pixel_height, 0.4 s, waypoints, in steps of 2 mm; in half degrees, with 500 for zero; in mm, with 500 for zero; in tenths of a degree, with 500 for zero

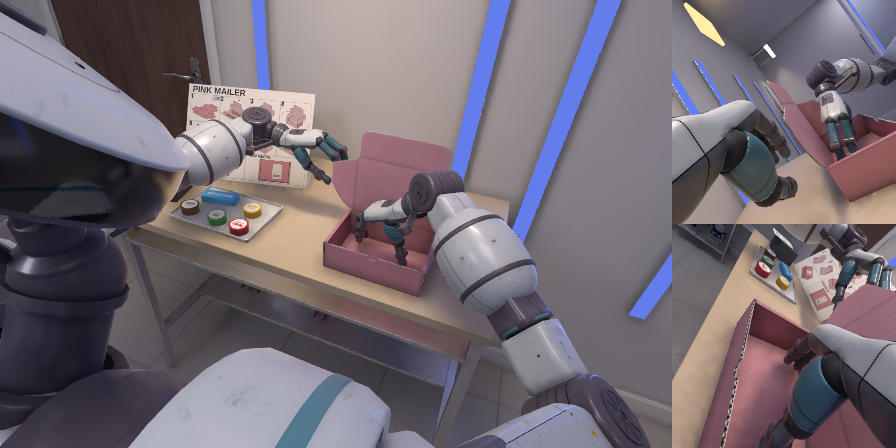R 137 606 760, 9 99 12, -72 -2 69, 110, tips 21 -7 153, 30 124 155, 6 123 155. L 11 500 940, 63 74 -21, -70 67 25, 31, tips 21 -32 153, 30 -83 155, 6 -84 154. Base. Camera 1445, 2 58 82, 100 -4 0

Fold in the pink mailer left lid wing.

R379255405501500500500t500500500i500499500m500500500 L333173472501499500501t500500500i500500500m500500500 B500500500
